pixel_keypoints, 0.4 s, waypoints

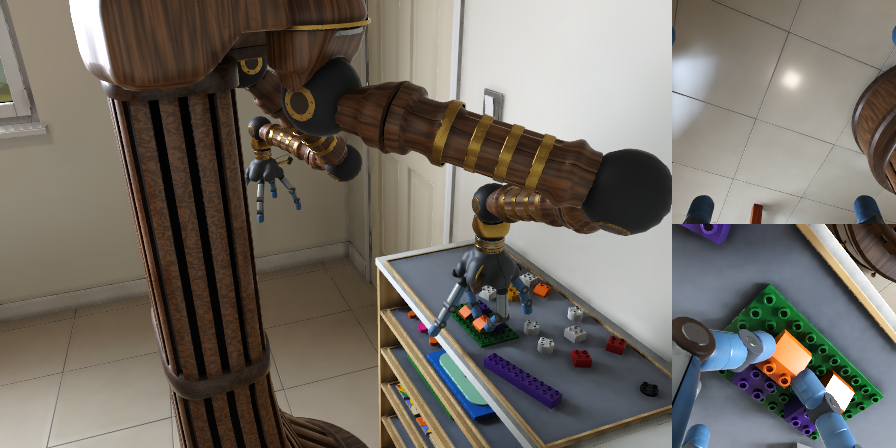R 331 214 1225, 4 91 41, -32 -38 87, 25, tips 0 -23 177, 124 0 174, 0 22 176, -116 0 177. L -244 -67 1960, 4 91 42, 99 1 -11, 195, tips 0 110 179, 110 0 179, 0 -110 179, -110 0 179. Base. Camera 767, -4 -91 -42

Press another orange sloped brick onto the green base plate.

R649573503650647507642638497t500523486i505500496m500468477r500500500 L428424500 B500500500
